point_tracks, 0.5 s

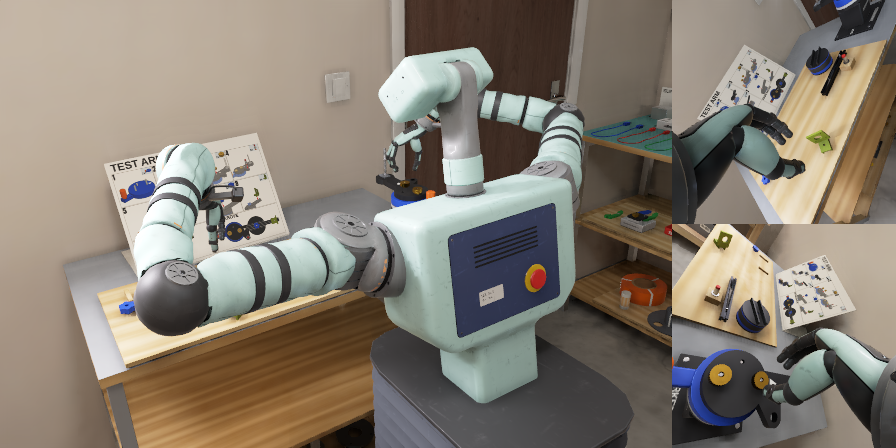R 180 -147 1512, 5 91 41, -100 2 8, 34, tips 13 16 104, 17 63 106, 3 62 105. L -225 30 1092, 6 91 41, 8 40 -91, 32, tips 12 -17 105, 20 -62 106, 6 -62 105. Base. Camera 692, -5 -91 -41
0: (404.1, 120.7, 1.462)
1: (414.8, 165.9, 1.509)
2: (393.8, 166.5, 1.514)
3: (0.013, 0.016, 0.104)
4: (0.017, 0.063, 0.106)
5: (0.003, 0.062, 0.105)
10: (205.8, 178.9, 1.043)
11: (213.6, 245.4, 1.069)
12: (216.7, 233.3, 1.116)
13: (0.012, -0.017, 0.105)
14: (0.020, -0.062, 0.106)
15: (0.006, -0.062, 0.105)
base: (0.000, 0.000, 0.000)

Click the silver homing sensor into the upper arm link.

0: (404.1, 120.8, 1.462)
1: (423.8, 165.6, 1.508)
2: (384.8, 166.8, 1.515)
3: (0.012, -0.010, 0.103)
4: (0.020, 0.089, 0.104)
5: (0.005, 0.089, 0.105)
10: (205.7, 179.0, 1.043)
11: (213.5, 245.5, 1.068)
12: (216.6, 233.4, 1.116)
13: (0.012, -0.016, 0.105)
15: (0.005, -0.062, 0.105)
